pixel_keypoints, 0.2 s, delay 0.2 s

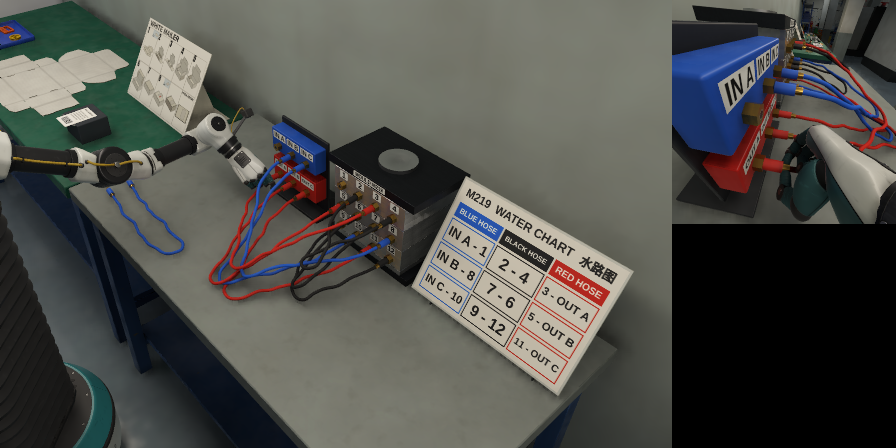R -190 -120 1863, 42 49 76, 54 54 -65, 0, tips 14 37 107, 18 57 109, 6 45 63, -10 43 55, -22 42 51. Base. Camera 2010, 1 -77 -64

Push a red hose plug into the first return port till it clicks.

R412401500432433500435438500t506516490i504483489m500500501r500499501l500500500 B500500500
